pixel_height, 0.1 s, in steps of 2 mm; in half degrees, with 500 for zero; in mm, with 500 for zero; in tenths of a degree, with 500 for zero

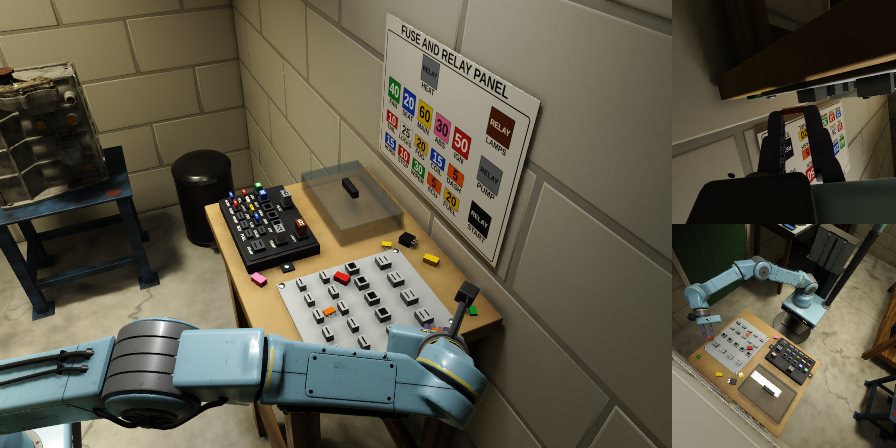R 165 626 503, 19 53 83, -97 0 23, 17. Base. Camera 1509, 0 63 78, 100 0 0

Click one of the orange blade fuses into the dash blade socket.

R413329448500478500483 B500500500
